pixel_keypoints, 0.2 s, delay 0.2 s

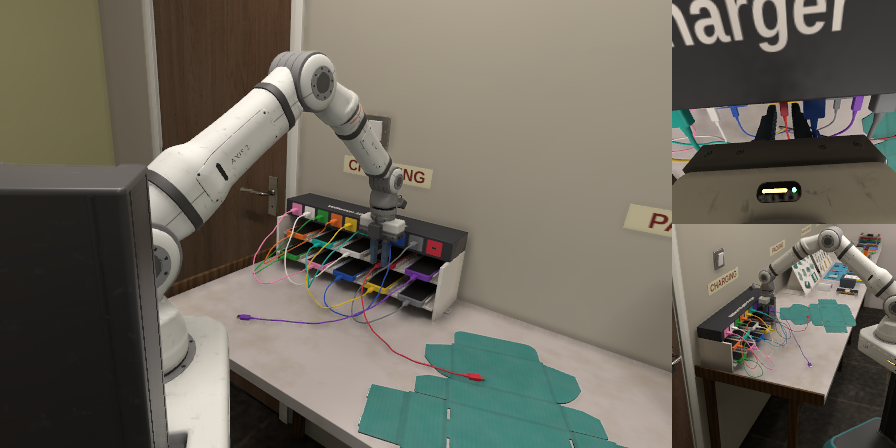R 115 98 1060, -5 94 33, 81 23 -53, 20. Base. Camera 537, 7 -95 -31

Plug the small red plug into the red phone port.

R559454444547518450562525441 B500500500
